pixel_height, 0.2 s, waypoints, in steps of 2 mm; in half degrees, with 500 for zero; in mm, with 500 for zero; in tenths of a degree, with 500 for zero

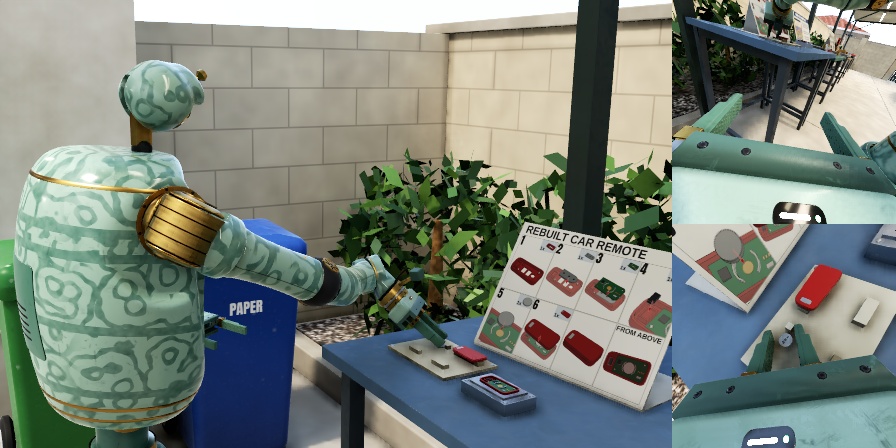R 234 569 1559, 75 63 -22, -28 1 -96, 29. L -262 642 1756, 86 7 -50, -50 1 -87, 110. Base. Camera 1476, 0 20 98, 100 -1 0

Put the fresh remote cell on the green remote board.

R438338452 L227336417 B500500500
